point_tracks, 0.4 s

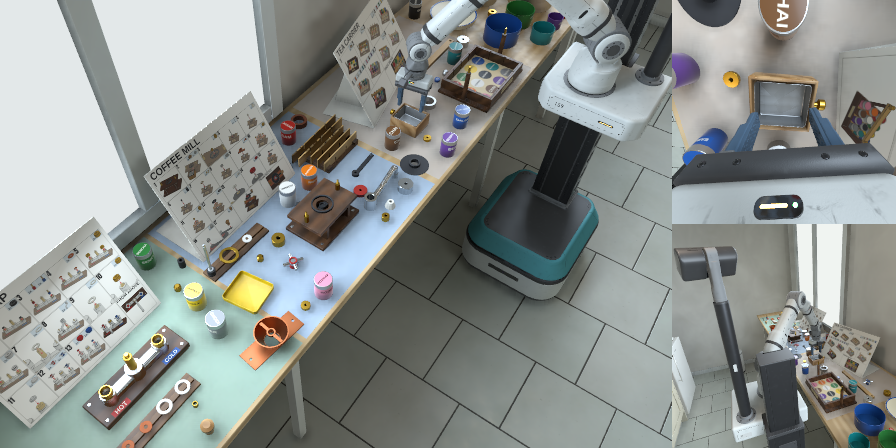R 248 -396 1999, -1 63 78, -90 -35 27, 66. Base. Camera 1410, 0 -62 -78
0: (413.9, 73.8, 1.906)
1: (422.0, 107.4, 1.988)
2: (397.9, 99.7, 2.011)
base: (0.000, 0.000, 0.000)

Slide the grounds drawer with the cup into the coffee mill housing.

0: (412.0, 71.5, 1.904)
1: (426.9, 103.5, 1.992)
2: (389.5, 99.5, 2.003)
